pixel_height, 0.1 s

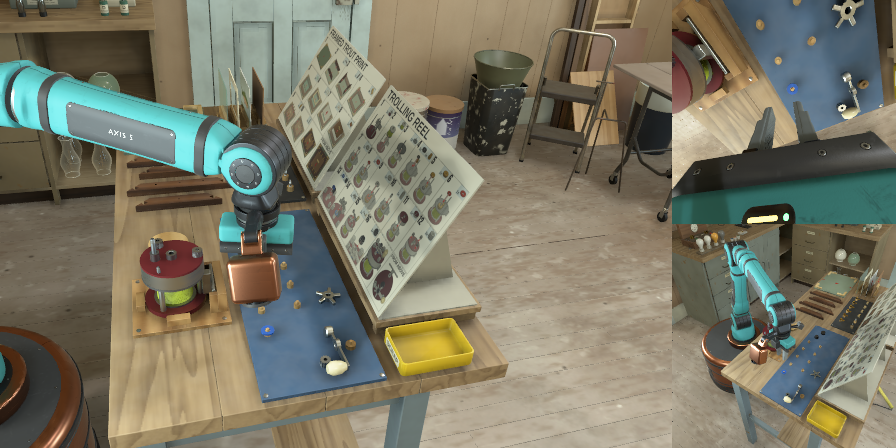R -93 630 784, -1 100 0, 100 1 2, 27. Camera 742, 3 54 84, 100 -6 0

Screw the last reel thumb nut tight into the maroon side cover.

R291307090500465499500
